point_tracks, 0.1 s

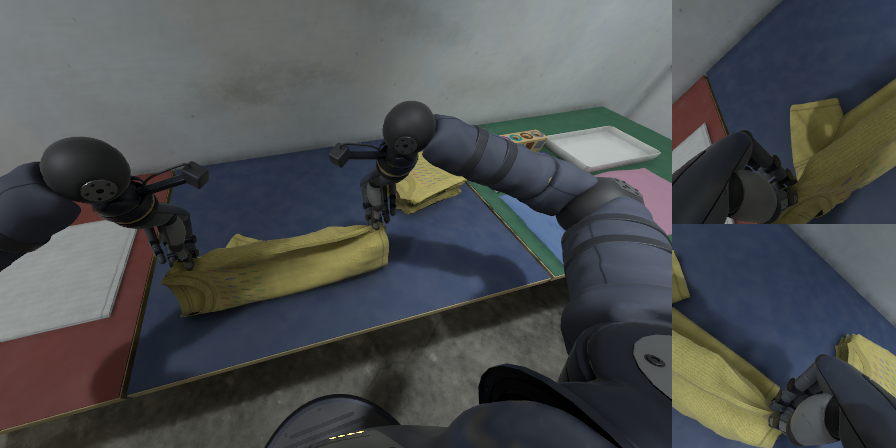R 83 -5 549, 10 89 45, -25 -42 87, 0, tips 17 39 125, 22 52 126, 4 49 127, -13 47 121, -27 49 110. L -267 66 472, 10 89 45, 24 42 -88, 0, tips 15 -39 125, 22 -52 126, 4 -53 126, -13 -47 122, -28 -49 110. Base. Camera 530, 0 -66 -76
0: (372.2, 164.5, 0.494)
1: (375.9, 222.4, 0.540)
2: (372.3, 218.5, 0.557)
3: (0.017, 0.039, 0.125)
4: (0.022, 0.052, 0.126)
5: (0.004, 0.049, 0.127)
6: (-0.013, 0.047, 0.121)
7: (-0.027, 0.049, 0.110)
10: (162.1, 198.2, 0.418)
11: (187.1, 262.3, 0.463)
12: (189.9, 256.4, 0.481)
13: (0.015, -0.039, 0.125)
14: (0.022, -0.052, 0.126)
15: (0.004, -0.053, 0.126)
16: (-0.013, -0.047, 0.122)
17: (-0.028, -0.049, 0.110)
base: (0.000, 0.000, 0.000)

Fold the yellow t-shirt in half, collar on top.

0: (369.3, 164.2, 0.506)
1: (373.7, 221.0, 0.550)
2: (370.3, 217.4, 0.568)
3: (0.021, 0.078, 0.103)
4: (0.019, 0.030, 0.115)
5: (0.005, 0.036, 0.119)
6: (-0.013, 0.048, 0.121)
10: (165.5, 196.1, 0.434)
11: (189.4, 258.6, 0.478)
12: (192.2, 253.1, 0.496)
13: (0.020, -0.078, 0.103)
14: (0.018, -0.028, 0.115)
15: (0.005, -0.042, 0.120)
16: (-0.013, -0.047, 0.121)
